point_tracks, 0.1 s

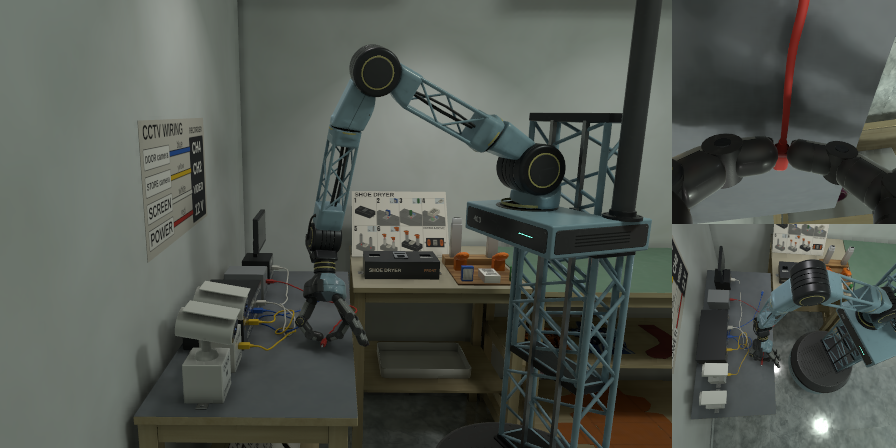R -28 305 1362, 2 96 -27, 98 -6 -17, 6, tips 0 -17 158, 30 100 174, 0 12 160, -30 101 174. Camera 611, 1 -98 -21
0: (323.9, 293.6, 1.394)
1: (319.5, 339.5, 1.364)
2: (329.2, 339.2, 1.360)
3: (0.000, -0.017, 0.158)
4: (0.030, 0.100, 0.174)
5: (0.000, 0.012, 0.160)
6: (-0.030, 0.101, 0.174)

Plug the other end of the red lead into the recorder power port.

0: (324.2, 290.5, 1.394)
1: (321.0, 336.4, 1.363)
2: (328.5, 336.2, 1.360)
3: (0.000, -0.011, 0.154)
4: (0.030, 0.096, 0.176)
5: (0.000, 0.004, 0.156)
6: (-0.030, 0.100, 0.175)
